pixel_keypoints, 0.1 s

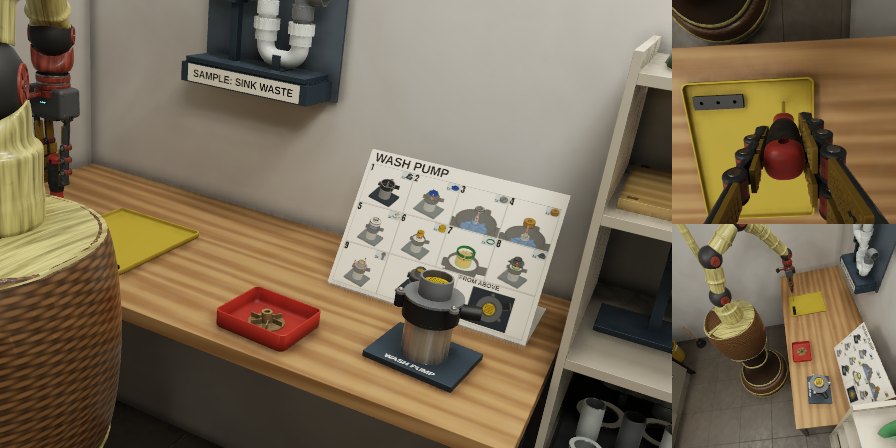R -568 -102 1483, -11 93 35, -89 -25 39, 30. Base. Camera 666, 11 -93 -36

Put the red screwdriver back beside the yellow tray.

R219341501229431502213423500 B500500500
